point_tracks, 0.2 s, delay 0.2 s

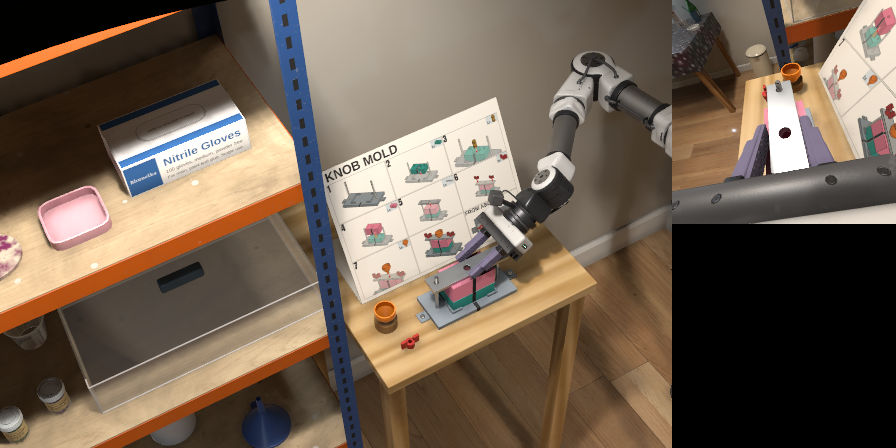R 267 81 1915, -71 68 17, -46 -63 62, 38. Base. Camera 1611, -9 -66 -75
0: (512.3, 222.6, 1.895)
1: (475.7, 272.9, 1.897)
2: (460.1, 254.0, 1.933)
base: (0.000, 0.000, 0.000)

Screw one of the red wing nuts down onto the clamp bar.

0: (514.2, 219.8, 1.892)
1: (479.0, 271.9, 1.892)
2: (460.6, 249.7, 1.934)
